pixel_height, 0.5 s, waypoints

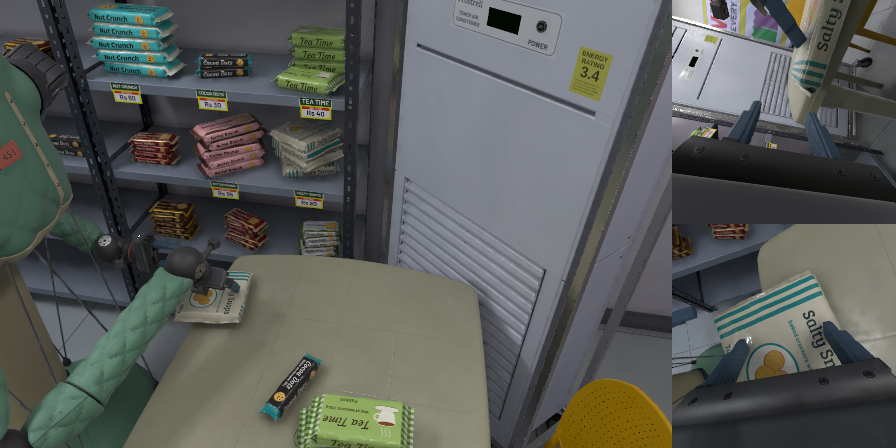R -317 957 1047, 14 82 56, 97 0 -24, 100. L -452 957 1168, 99 0 -17, 0 100 0, 59. Camera 1010, 0 58 81, 100 0 0

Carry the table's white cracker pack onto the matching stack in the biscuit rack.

R211277077514513506495 L177255053
